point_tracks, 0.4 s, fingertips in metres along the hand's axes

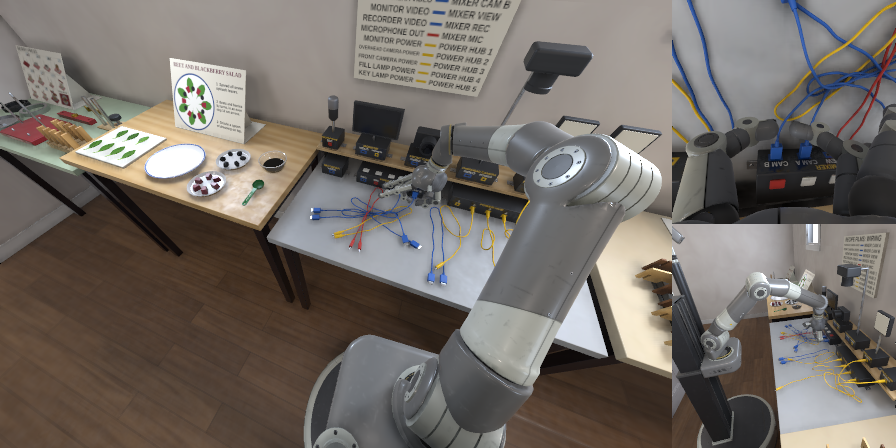R 294 -81 890, -15 57 81, -94 -34 6, 12, tips 0 -19 158, 30 125 157, 0 17 160, -30 121 160. Base. Head 16 52. Camera 701, 0 -62 -79
0: (426.7, 179.1, 0.793)
1: (416.0, 203.2, 0.889)
2: (407.9, 200.5, 0.891)
3 thumb: (0.000, -0.019, 0.158)
4 index: (0.030, 0.125, 0.157)
5 middle: (0.000, 0.017, 0.160)
6 ring: (-0.030, 0.121, 0.160)
base: (0.000, 0.000, 0.000)
head: (0.281, 0.906)

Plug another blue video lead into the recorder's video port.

0: (426.5, 179.4, 0.793)
1: (415.8, 203.6, 0.888)
2: (407.8, 200.9, 0.890)
6 ring: (-0.030, 0.125, 0.156)
head: (0.282, 0.906)
